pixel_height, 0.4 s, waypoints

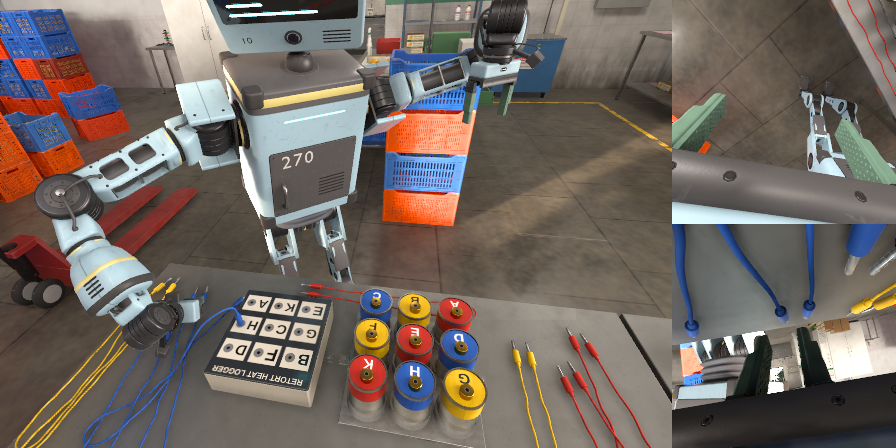R -410 661 595, -2 57 82, -100 1 -3, 26. L 363 271 833, 0 100 -1, -89 0 -45, 110. Base. Camera 710, -3 58 81, 100 4 0

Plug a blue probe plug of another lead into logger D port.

R195299038504497501500 L484113439 B500500500
